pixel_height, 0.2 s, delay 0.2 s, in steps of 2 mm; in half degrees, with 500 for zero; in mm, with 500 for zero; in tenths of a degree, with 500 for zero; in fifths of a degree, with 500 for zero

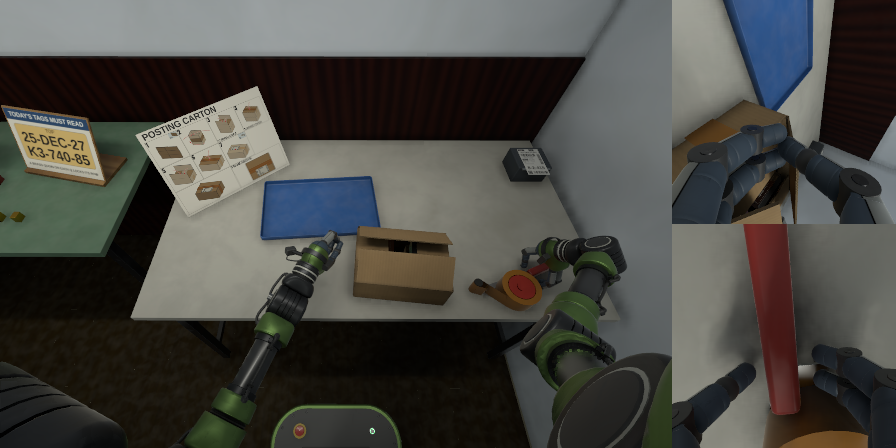R 591 874 428, 0 100 0, 39 0 -92, 46, tips 0 -32 145, 12 31 146, -12 32 146. L -1 741 456, 43 51 74, 18 -86 49, 0, tips 0 4 144, 12 -7 146, -12 -4 146. Base. Head 0 55. Camera 900, 0 82 57, 100 0 0

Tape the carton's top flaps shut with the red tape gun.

R531272013500500500486t500508500i500492500m500494500 L335241080t500500500i500500500m500502499 B500500500 E500500
